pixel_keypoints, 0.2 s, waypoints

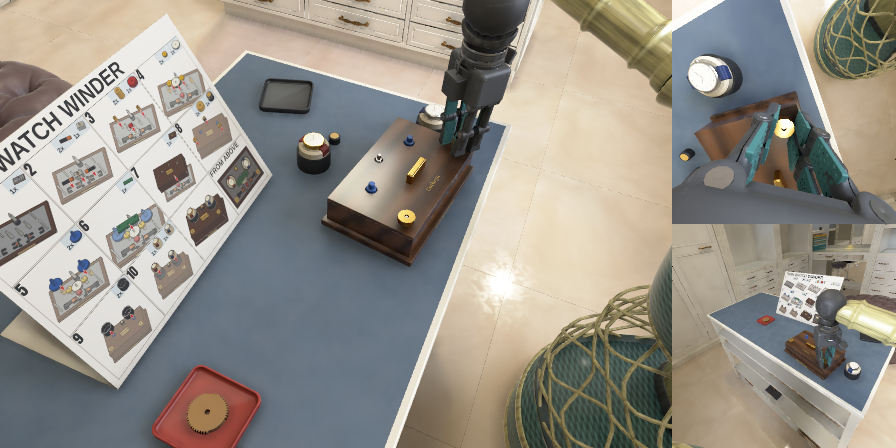R 205 -142 877, -3 66 75, 43 69 -58, 22. Base. Camera 653, 3 -65 -76

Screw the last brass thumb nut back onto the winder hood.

R639275499625362495620378503 B499500500
